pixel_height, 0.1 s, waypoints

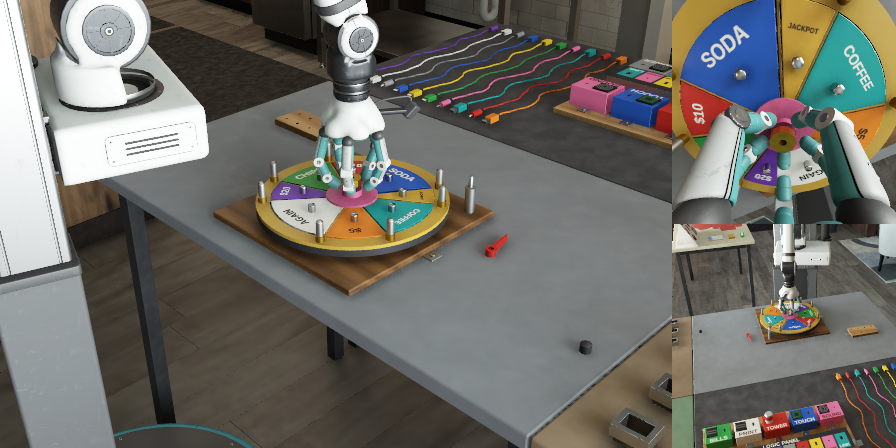R 14 651 1289, 0 100 0, -72 0 -69, 40, tips 0 -28 147, 26 -8 147, 17 23 146, -17 23 147, -26 -9 147. Base. Camera 725, -1 50 87, 100 2 0

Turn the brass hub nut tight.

R351178074500413500501t500500499i500500500m500500500r500500500l500500500
